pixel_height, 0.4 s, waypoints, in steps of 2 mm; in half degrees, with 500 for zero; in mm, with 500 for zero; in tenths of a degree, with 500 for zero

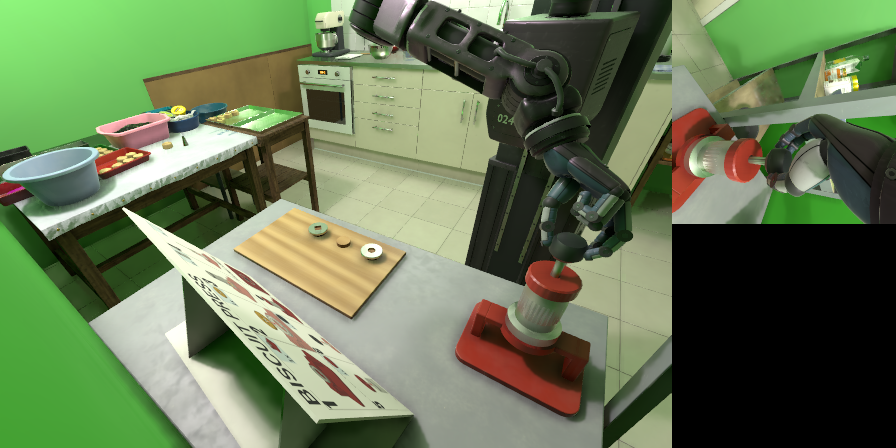R 267 258 291, -32 85 -41, 78 -1 -63, 29, tips 11 18 104, 21 59 105, 4 60 105, -9 36 47, -18 35 43. Base. Camera 1327, -4 58 81, 100 7 0

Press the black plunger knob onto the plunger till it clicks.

R568246532500500500507t500495500i501504500m500504500r500500500l501499501 B500500500
